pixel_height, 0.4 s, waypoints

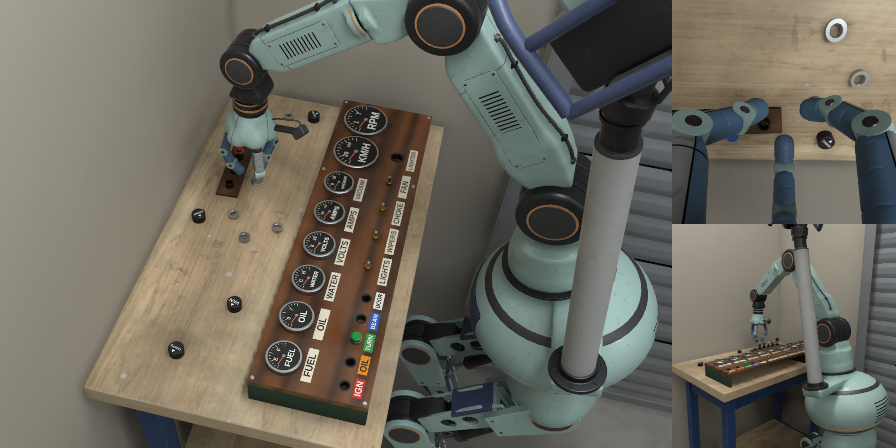R -103 994 989, 0 100 -1, -66 -1 -75, 31, tips 0 -23 146, 20 12 146, -20 12 146. Camera 1084, 4 75 66, 100 -5 0

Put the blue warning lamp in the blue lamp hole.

R232147070501496499501t500500500i500500500m500500500
